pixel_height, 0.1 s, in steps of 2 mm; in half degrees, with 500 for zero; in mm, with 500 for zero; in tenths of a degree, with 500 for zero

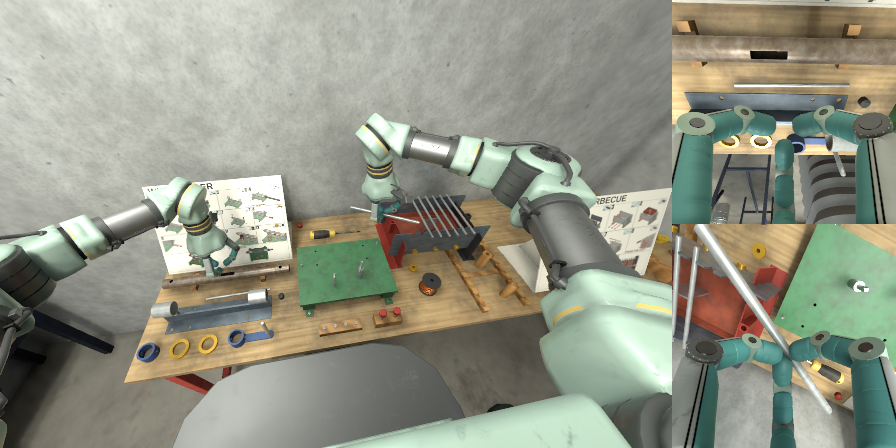R 132 456 479, 19 98 5, -98 19 -5, 5, tips 0 -10 132, 12 7 132, -7 2 132. L -330 569 374, 2 99 -11, 76 5 64, 18, tips 0 17 133, 15 -8 132, -15 -8 132. Base. Camera 1522, 0 72 69, 100 0 0

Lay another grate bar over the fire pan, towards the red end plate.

R393206532506531501495t500502499i495498497m504500497 L220266476500500500501t500500500i500500500m500500500 B500500500
